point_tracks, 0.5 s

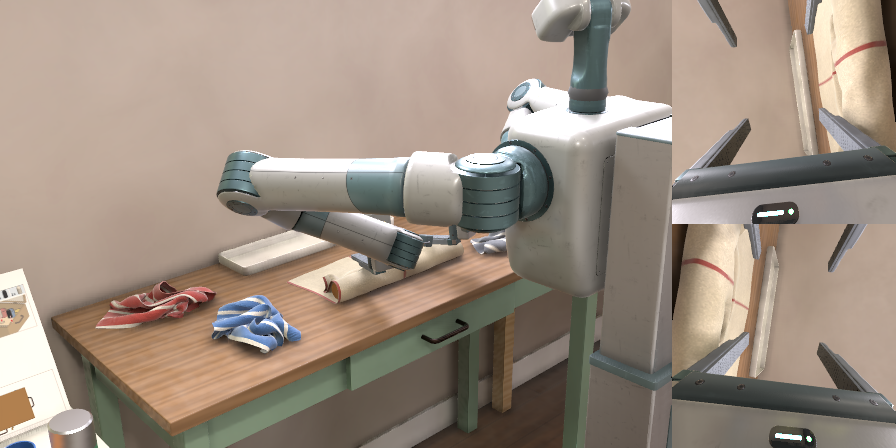R 167 -34 1900, -83 -1 56, -14 -96 -23, 128. L 41 8 1808, -35 -16 92, 14 97 22, 128. Base. Camera 1622, -4 -94 -34
0: (450.8, 209.0, 1.833)
1: (408.6, 238.5, 1.917)
2: (401.3, 178.6, 1.884)
10: (373.8, 235.9, 1.697)
11: (357.2, 257.6, 1.824)
12: (348.6, 194.7, 1.791)
base: (0.000, 0.000, 0.000)

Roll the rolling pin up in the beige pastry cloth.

0: (450.7, 210.3, 1.834)
1: (408.6, 239.7, 1.919)
2: (401.3, 179.9, 1.885)
10: (373.8, 237.9, 1.698)
11: (357.1, 259.5, 1.825)
12: (348.5, 196.6, 1.792)
